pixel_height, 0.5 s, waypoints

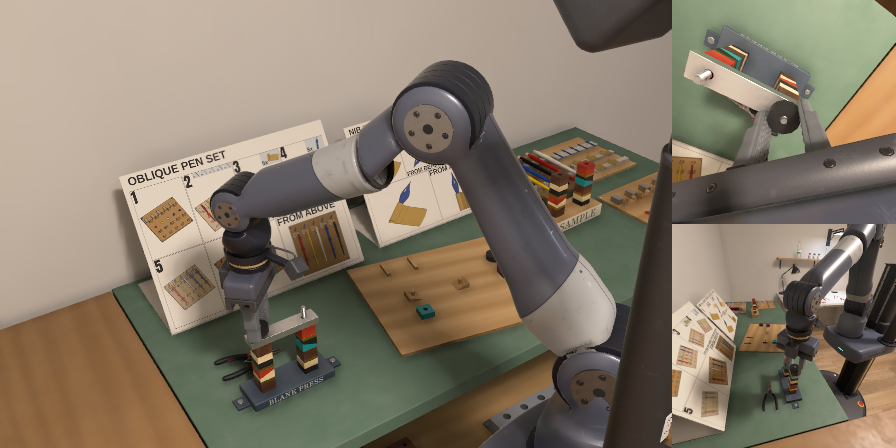R -154 736 906, 0 100 0, -22 0 -97, 30. Base. Camera 876, -2 52 85, 100 4 0

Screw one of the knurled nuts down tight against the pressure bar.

R257326140500500500515 B500500500
